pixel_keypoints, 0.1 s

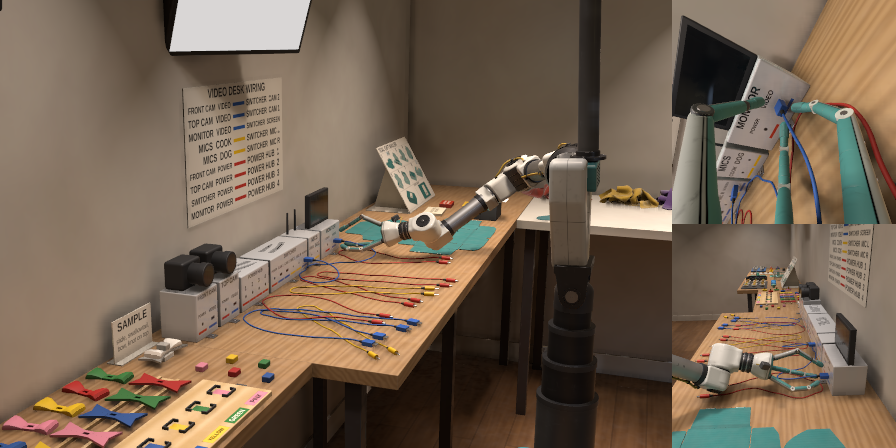R 30 59 2791, -91 17 39, 22 97 9, 40, tips 0 -40 199, 17 10 199, -17 10 199. Base. Camera 717, 0 -98 -22

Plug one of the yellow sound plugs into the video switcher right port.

R544501490510503495516529493i500500500m500500500 B500500500
